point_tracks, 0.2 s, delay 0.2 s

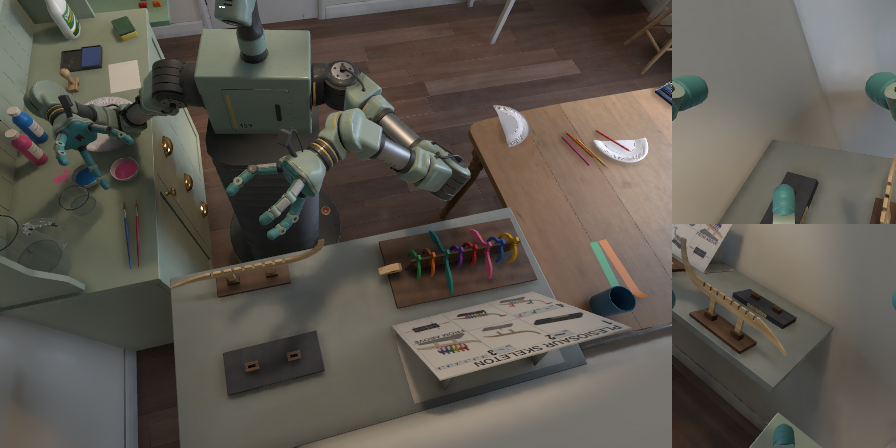R -555 -146 881, 69 69 -22, -72 67 -16, 142, tips 0 -82 147, 71 41 147, -71 41 147. L -140 -19 679, -69 69 -22, -72 -68 13, 110, tips 0 65 147, 54 -31 147, -54 -31 147. Base. Camera 1017, 5 -43 -90
0: (71.5, 128.6, 0.908)
1: (126.8, 139.0, 0.894)
2: (70.2, 183.7, 0.869)
3: (0.000, -0.082, 0.147)
4: (0.071, 0.041, 0.147)
5: (-0.071, 0.041, 0.147)
10: (304.6, 169.4, 0.706)
11: (233.0, 188.7, 0.688)
12: (282.7, 237.4, 0.670)
13: (0.000, 0.065, 0.147)
14: (0.054, -0.031, 0.147)
15: (-0.054, -0.031, 0.147)
base: (0.000, 0.000, 0.000)

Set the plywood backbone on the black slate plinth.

0: (71.5, 128.6, 0.908)
1: (126.9, 139.0, 0.894)
2: (70.3, 183.7, 0.869)
10: (300.7, 174.7, 0.718)
11: (236.7, 200.3, 0.708)
12: (274.0, 237.4, 0.700)
13: (0.000, 0.054, 0.147)
14: (0.038, -0.022, 0.147)
15: (-0.038, -0.022, 0.147)
